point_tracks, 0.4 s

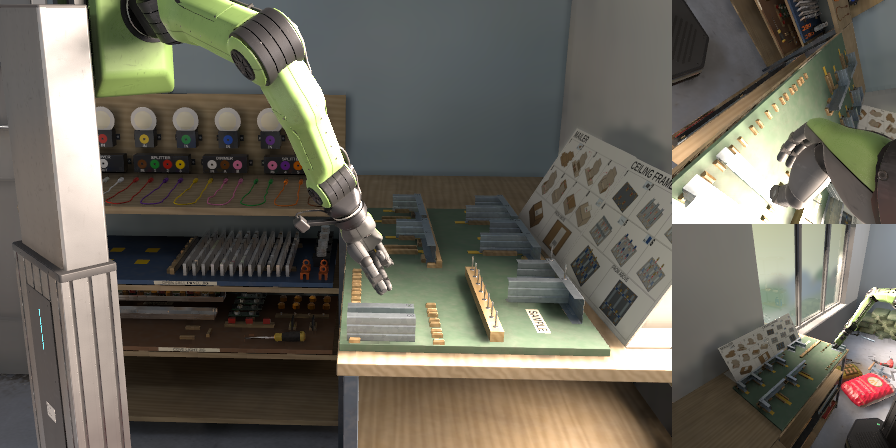R 84 114 1361, 48 87 -13, 12 8 99, 34, tips 15 22 124, 24 71 125, 6 71 125, -10 40 66. Base. Camera 579, 0 -96 -28
0: (349.4, 228.2, 1.376)
1: (380.0, 284.8, 1.334)
2: (381.7, 284.7, 1.387)
3: (0.015, 0.022, 0.124)
4: (0.024, 0.071, 0.125)
5: (0.006, 0.071, 0.125)
6: (-0.010, 0.040, 0.066)
base: (0.000, 0.000, 0.000)

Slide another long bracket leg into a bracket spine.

0: (349.5, 227.5, 1.378)
1: (380.1, 284.0, 1.336)
2: (381.8, 284.0, 1.389)
5: (0.007, 0.070, 0.125)
base: (0.000, 0.000, -0.058)
